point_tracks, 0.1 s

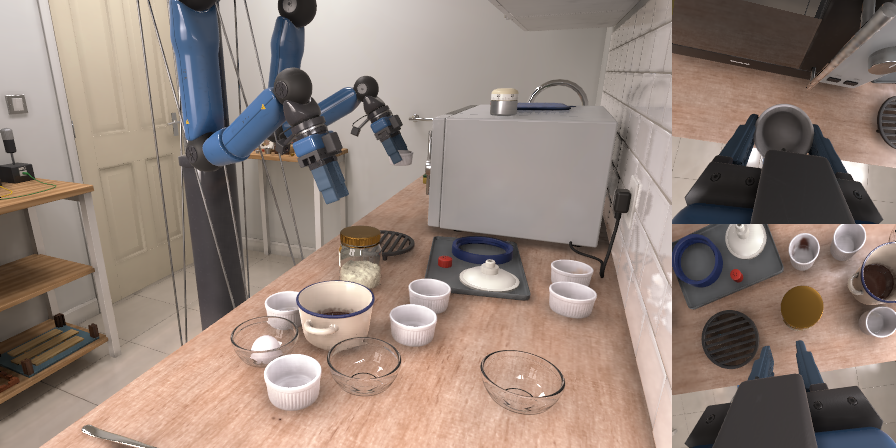R 0 -60 917, 37 92 11, -44 28 -85, 34. L 193 -200 1360, 47 88 5, -44 28 -85, 71. Base. Camera 391, -2 -95 -31
0: (312.2, 136.7, 0.904)
1: (340.8, 190.2, 0.940)
2: (328.8, 196.3, 0.894)
10: (381.2, 119.5, 1.354)
11: (394.9, 158.0, 1.321)
12: (404.6, 153.3, 1.399)
base: (0.000, 0.000, 0.000)

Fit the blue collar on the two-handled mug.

0: (311.8, 137.2, 0.902)
1: (340.5, 190.7, 0.939)
2: (328.5, 196.9, 0.893)
10: (381.1, 119.4, 1.352)
11: (395.4, 157.7, 1.323)
12: (404.1, 153.4, 1.393)
base: (0.000, 0.013, 0.000)
